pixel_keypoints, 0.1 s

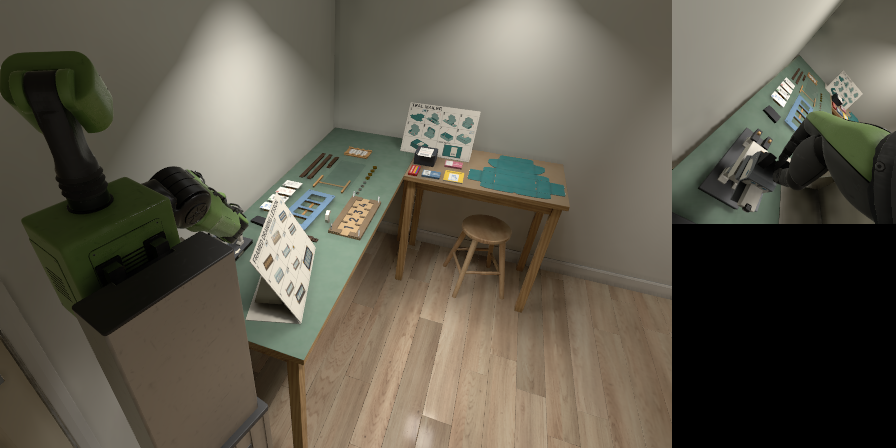R -443 -24 1535, 12 86 50, 38 -50 78, 5, tips 14 31 125, 16 59 126, 6 43 67, -10 42 59. Base. Camera 1072, 2 -82 -57

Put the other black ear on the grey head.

R374447501381492504383489498t501507498i501494498m500501500r500500500 B500500500
